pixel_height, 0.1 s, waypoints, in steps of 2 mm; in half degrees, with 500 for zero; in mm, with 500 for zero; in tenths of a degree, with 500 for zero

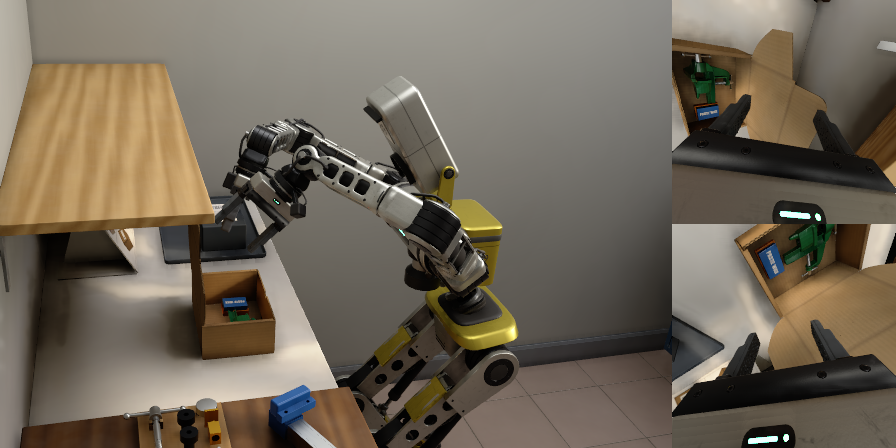R -201 776 1607, -34 88 -33, 10 -31 -94, 72. L -157 694 1403, -69 70 -18, -68 -71 -18, 88. Base. Camera 1779, 3 43 90, 100 -7 0

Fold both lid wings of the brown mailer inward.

R223216506501477513503 L228222548501500496500 B500500500
